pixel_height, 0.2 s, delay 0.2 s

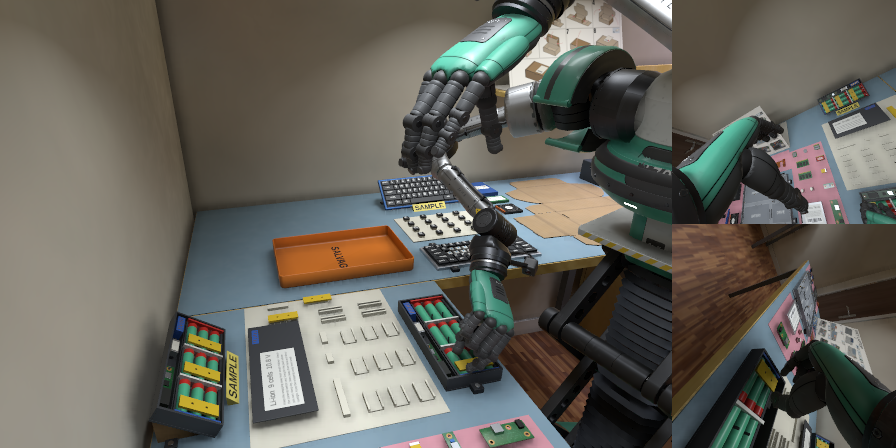R 200 489 546, -53 84 -14, 22 -2 -97, 15, tips 15 26 125, 15 69 126, 7 44 72, -10 41 64, -21 39 59. L 126 122 458, 0 100 0, 90 0 44, 96, tips 15 12 123, 21 -106 124, 4 -106 125, -13 -107 122, -28 -104 102. Base. Camera 531, -1 41 91, 100 3 0

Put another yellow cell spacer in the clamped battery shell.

R445336069501500498499t500500500i500499500m500500501r500499501l500500499 L453150408 B500500500
